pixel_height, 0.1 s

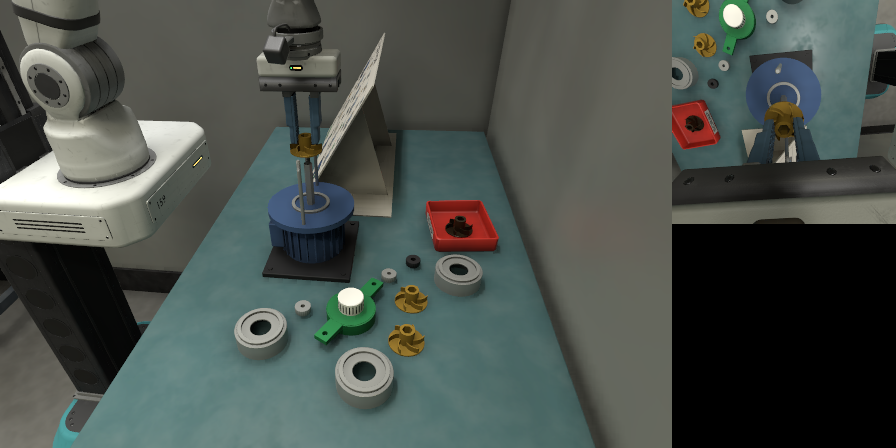R -56 266 624, 0 100 0, -99 0 14, 22. Base. Camera 491, -2 57 82, 100 3 0

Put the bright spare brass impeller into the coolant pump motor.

R305135223500500500478 B500500500
